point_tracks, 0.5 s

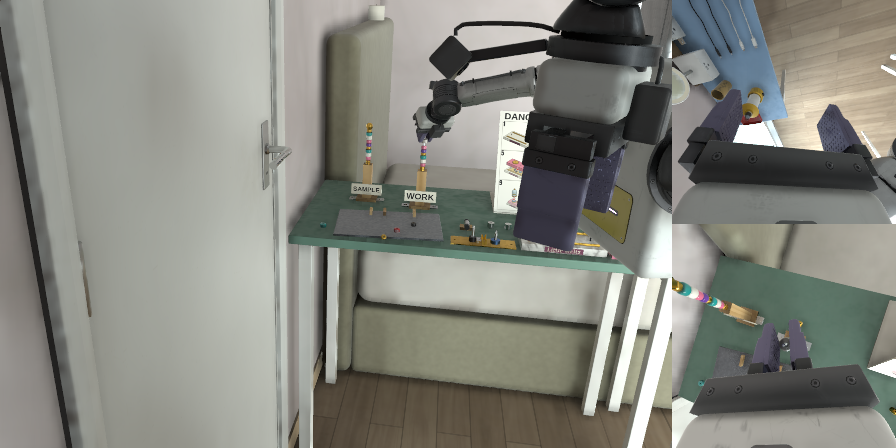R 248 -251 1718, -20 41 89, 96 -7 25, 15. L 167 -12 442, -8 93 35, 57 -25 78, 94. Camera 598, 2 -93 -36
0: (438.7, 109.0, 1.611)
1: (417.6, 133.7, 1.713)
2: (429.3, 133.3, 1.722)
10: (605.1, 33.3, 0.399)
11: (585.9, 189.9, 0.487)
12: (542.7, 226.9, 0.397)

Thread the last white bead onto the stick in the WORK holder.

0: (438.4, 111.3, 1.613)
1: (414.2, 136.0, 1.713)
2: (432.2, 135.3, 1.727)
10: (604.7, 34.2, 0.399)
11: (585.5, 190.6, 0.487)
12: (542.4, 227.8, 0.397)
